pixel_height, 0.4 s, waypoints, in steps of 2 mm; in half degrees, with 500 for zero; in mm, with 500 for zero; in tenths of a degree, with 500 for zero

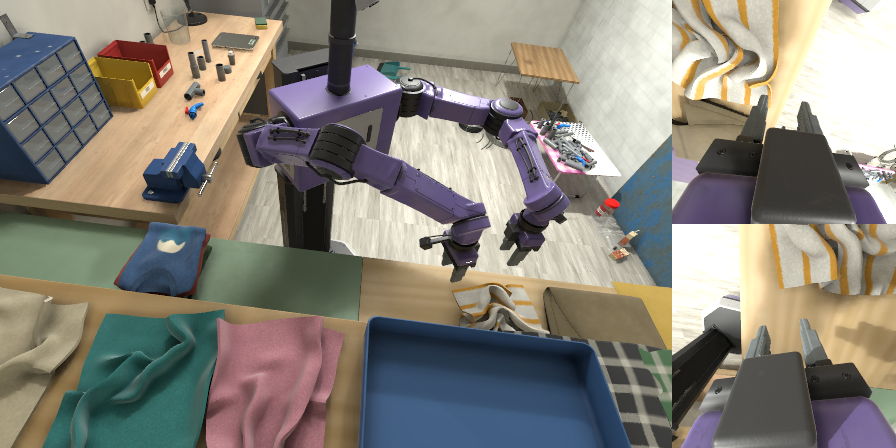R 359 772 511, 13 99 1, 23 -2 -97, 44. L 538 772 569, 2 100 -3, -6 3 100, 44. Base. Camera 1686, 5 76 65, 100 -6 0

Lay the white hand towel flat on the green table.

R465288415502500499500 L526285415503501502500 B500500500
